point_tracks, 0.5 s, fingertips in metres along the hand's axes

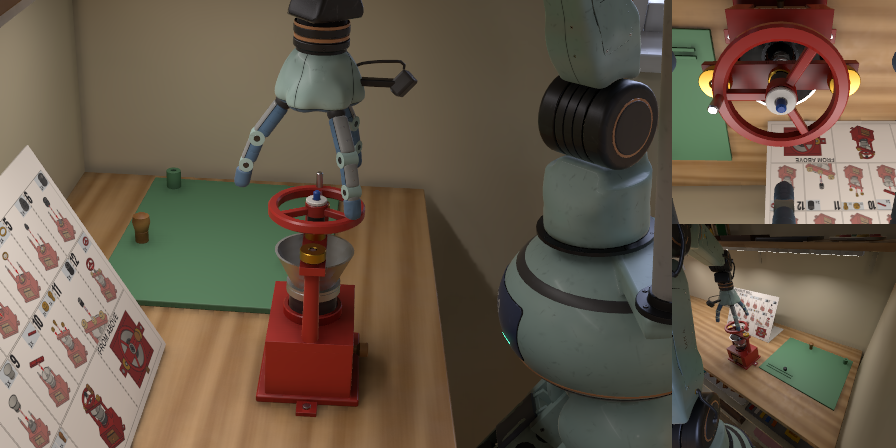R -21 -50 1099, -4 90 42, -52 34 -78, 142, tips 0 -82 147, 71 41 147, -71 41 147. Base. Camera 692, 4 -90 -44
0: (319.4, 73.7, 1.048)
1: (352.8, 156.8, 1.162)
2: (274.3, 201.7, 1.036)
3 thumb: (0.000, -0.082, 0.147)
4 index: (0.071, 0.041, 0.147)
5 middle: (-0.071, 0.041, 0.147)
base: (0.000, 0.000, 0.000)

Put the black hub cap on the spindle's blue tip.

0: (339.1, 42.5, 1.102)
1: (362.2, 127.8, 1.204)
2: (304.9, 159.4, 1.105)
3 thumb: (0.000, -0.064, 0.147)
4 index: (0.052, 0.029, 0.147)
5 middle: (-0.052, 0.030, 0.147)
